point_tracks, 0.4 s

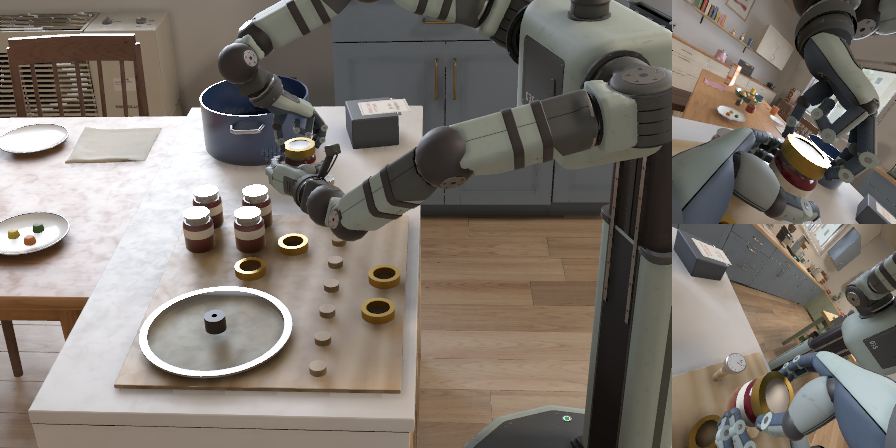R -69 -148 1835, 6 87 49, 96 -18 20, 50, tips 12 9 104, 20 71 105, 7 72 105, -8 36 47. L -67 -113 1848, 24 -36 90, 97 8 -23, 71, tips 12 2 104, 17 -80 105, 3 -81 105, -11 -81 103. Base. Camera 1792, -5 -87 -49
0: (292.4, 81.9, 1.776)
1: (279.2, 146.0, 1.828)
2: (315.9, 139.8, 1.842)
3: (0.012, 0.009, 0.104)
4: (0.020, 0.071, 0.105)
5: (0.007, 0.072, 0.105)
6: (-0.008, 0.036, 0.047)
10: (280.5, 183.0, 1.740)
11: (322.7, 163.6, 1.838)
12: (275.8, 160.4, 1.859)
13: (0.012, 0.002, 0.104)
14: (0.017, -0.080, 0.105)
15: (0.003, -0.081, 0.105)
16: (-0.011, -0.081, 0.103)
base: (0.000, 0.000, 0.000)

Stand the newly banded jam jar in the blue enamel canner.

0: (293.3, 81.4, 1.775)
1: (284.0, 144.9, 1.828)
2: (312.9, 140.0, 1.839)
3: (0.016, 0.049, 0.091)
4: (0.018, 0.050, 0.102)
5: (0.006, 0.051, 0.099)
6: (-0.008, 0.037, 0.047)
10: (280.7, 182.9, 1.739)
11: (323.1, 163.5, 1.837)
12: (276.0, 160.3, 1.857)
15: (0.003, -0.082, 0.106)
